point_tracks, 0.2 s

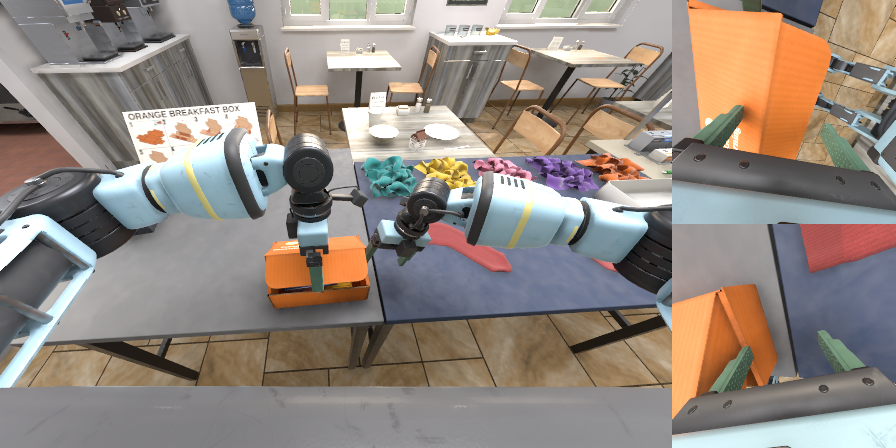R 124 91 579, -26 66 70, 96 10 26, 90. L -38 76 456, 2 80 60, 9 60 -79, 108. Base. Head 0 48. Camera 566, 0 -67 -74
0: (405.8, 228.5, 0.495)
1: (363.4, 257.2, 0.565)
2: (402.2, 259.8, 0.594)
10: (311.4, 211.7, 0.383)
11: (316.8, 286.8, 0.405)
12: (315.6, 239.8, 0.506)
base: (0.000, 0.000, 0.000)
head: (0.001, 0.837)

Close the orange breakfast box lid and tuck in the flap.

0: (404.7, 230.1, 0.498)
1: (363.4, 258.8, 0.569)
2: (402.3, 260.9, 0.596)
10: (311.7, 214.4, 0.387)
11: (317.2, 287.5, 0.414)
12: (315.8, 239.7, 0.513)
head: (0.003, 0.835)
